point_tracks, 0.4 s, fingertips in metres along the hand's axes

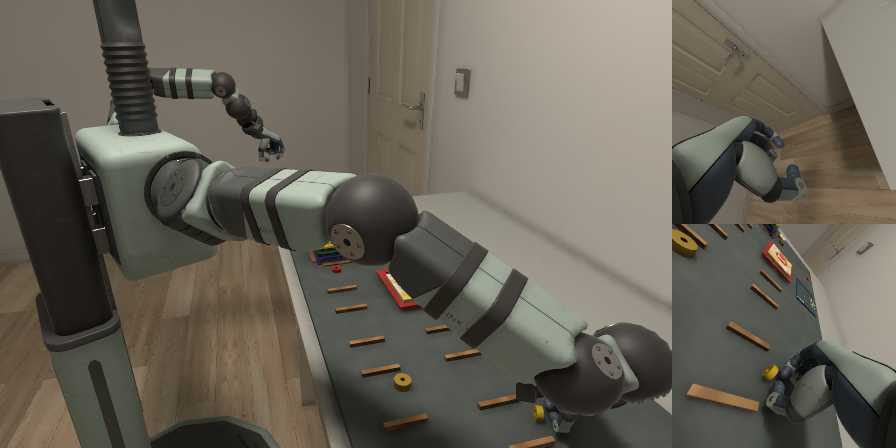R 282 250 555, 2 92 40, 18 -40 90, 1, tips 14 28 90, 15 48 92, 6 37 62, -8 34 55. L -199 -196 1329, 2 92 39, -68 30 -67, 17, tips 14 -19 90, 14 -60 91, 6 -36 63, -8 -34 56. Base. Camera 469, -2 -92 -39
0: (569.0, 340.6, 0.507)
1: (553.4, 421.4, 0.545)
2: (548.9, 408.4, 0.564)
3 thumb: (0.014, 0.028, 0.090)
4 index: (0.015, 0.048, 0.092)
5 middle: (0.006, 0.037, 0.062)
6 ring: (-0.008, 0.034, 0.055)
10: (268.4, 121.4, 1.282)
11: (266.7, 161.5, 1.317)
12: (276.1, 159.1, 1.342)
13 thumb: (0.014, -0.019, 0.090)
14 index: (0.014, -0.060, 0.091)
15 middle: (0.006, -0.036, 0.063)
16 ring: (-0.008, -0.034, 0.056)
base: (0.000, 0.000, 0.000)

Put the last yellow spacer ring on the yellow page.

0: (561.4, 339.9, 0.509)
1: (546.4, 420.2, 0.548)
2: (542.3, 408.0, 0.566)
3 thumb: (0.015, 0.029, 0.090)
4 index: (0.015, 0.047, 0.092)
10: (268.4, 121.4, 1.283)
11: (266.7, 161.5, 1.317)
12: (276.1, 159.1, 1.342)
13 thumb: (0.014, -0.018, 0.090)
